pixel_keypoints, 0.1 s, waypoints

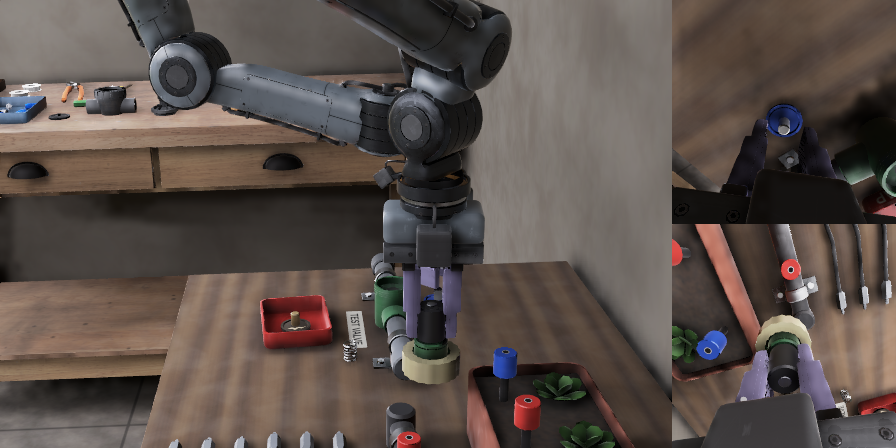R 96 98 911, 2 94 35, -100 -1 7, 27. L 146 70 1287, 2 94 34, -69 27 -68, 32. Base. Camera 555, -2 -94 -34

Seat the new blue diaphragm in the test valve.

R594475500612643500574643499 L602469504590595504612579504 B501500500
